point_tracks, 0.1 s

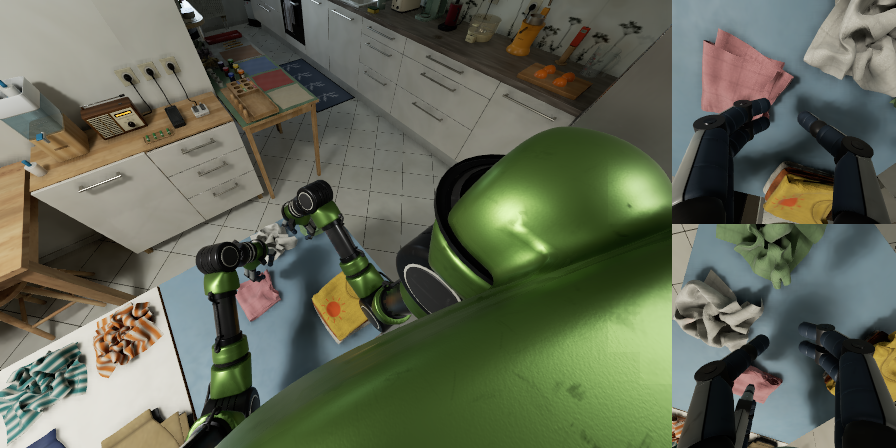R -123 30 795, 0 53 85, 97 20 -13, 32, tips 0 -25 146, 12 24 147, -12 24 147. L -241 153 761, 0 53 85, 57 -70 43, 30, tips 0 24 145, 12 -23 146, -12 -23 147. Base. Camera 1649, 0 -53 -85
0: (295.0, 212.3, 0.693)
1: (293.3, 230.0, 0.798)
2: (307.2, 233.0, 0.792)
3: (0.000, -0.025, 0.146)
4: (0.012, 0.024, 0.147)
5: (-0.012, 0.024, 0.147)
10: (252.9, 253.2, 0.660)
11: (269.2, 262.2, 0.772)
12: (258.7, 273.7, 0.751)
13: (0.000, 0.024, 0.145)
14: (0.012, -0.023, 0.146)
15: (-0.012, -0.023, 0.147)
base: (0.000, 0.000, 0.000)

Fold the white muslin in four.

0: (294.1, 214.7, 0.713)
1: (292.7, 231.5, 0.819)
2: (306.1, 234.7, 0.811)
5: (-0.012, 0.023, 0.146)
10: (251.7, 249.4, 0.678)
11: (267.1, 258.1, 0.791)
12: (258.2, 270.0, 0.769)
